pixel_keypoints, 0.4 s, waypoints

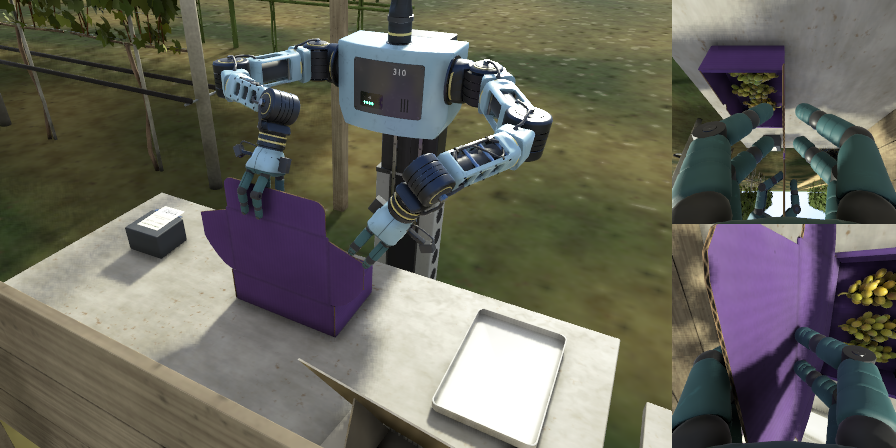R -167 -30 1109, -22 96 16, 46 -4 89, 19, tips 19 -18 131, 19 18 131, -19 18 131, -19 -18 131. L 57 54 1016, -44 58 69, -51 47 -72, 19, tips 19 18 131, 19 -18 131, -19 -18 131, -19 17 131. Base. Camera 856, -1 -85 -53

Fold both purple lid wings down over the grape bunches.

R452412567421466508429484509t500500500i500500500m500500500r500500500 L560485501522547498533530503t500500501i500500500m500500500r500500500
